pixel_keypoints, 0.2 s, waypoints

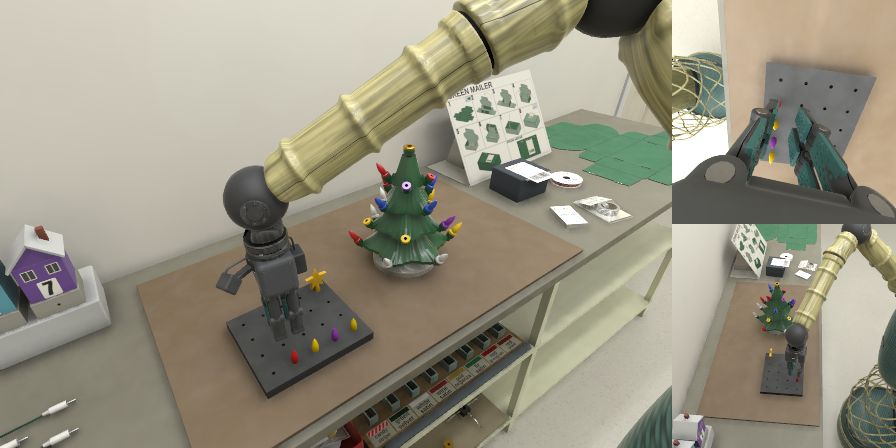R -85 158 661, 9 84 54, -40 -47 79, 25. Base. Camera 1466, -5 -84 -54

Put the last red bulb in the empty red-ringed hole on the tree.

R432578490447675491440648491 B500500500
